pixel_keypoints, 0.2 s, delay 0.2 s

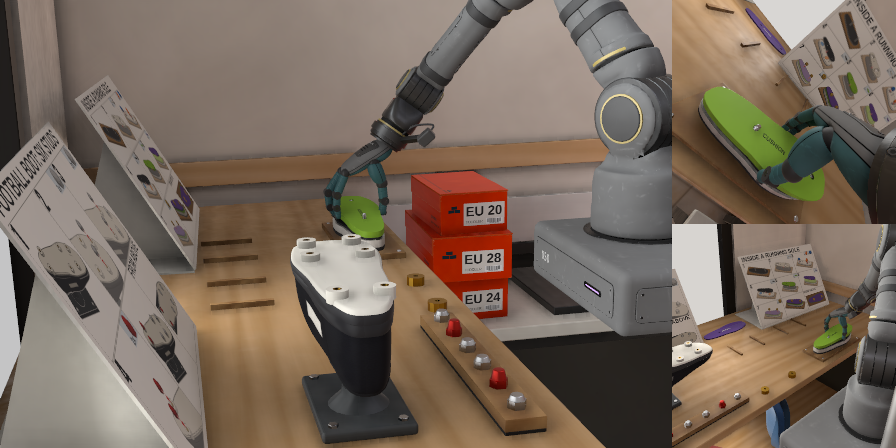R 39 -23 1554, 3 97 24, -99 7 -16, 63, tips 14 2 105, 17 77 105, 4 80 105. Base. Camera 396, -3 -97 -23

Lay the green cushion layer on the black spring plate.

R520371498542477498502481500t501520499i500487500m500493500 B500500500
